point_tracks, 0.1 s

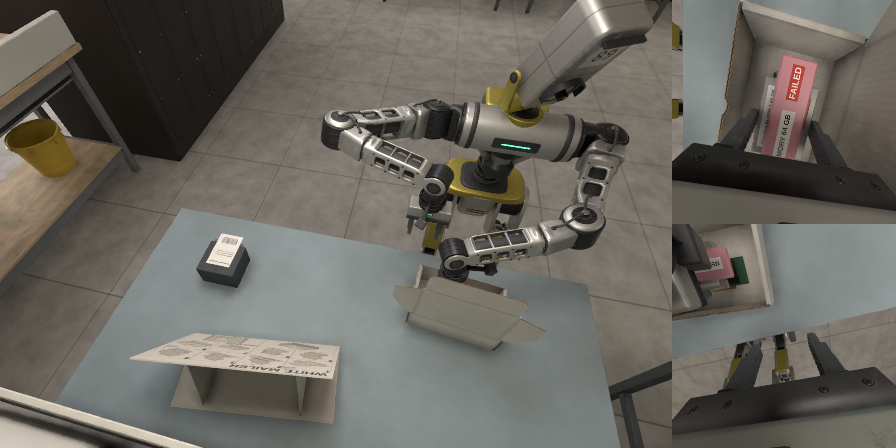R 248 22 1018, 2 61 79, -97 -19 17, 64. L 340 208 998, 29 66 70, -34 75 -57, 70. Base. Camera 1008, -1 -61 -79
0: (430.1, 203.2, 0.923)
1: (436.8, 233.7, 1.011)
2: (407.3, 228.0, 1.025)
10: (454.3, 273.3, 0.915)
11: (454.2, 311.5, 0.973)
12: (458.8, 283.7, 1.024)
base: (0.000, 0.000, 0.000)

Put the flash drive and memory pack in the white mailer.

0: (430.2, 203.2, 0.923)
1: (436.9, 233.7, 1.011)
2: (407.4, 228.0, 1.025)
10: (451.7, 279.8, 0.941)
11: (451.9, 316.0, 1.000)
12: (456.2, 290.1, 1.048)
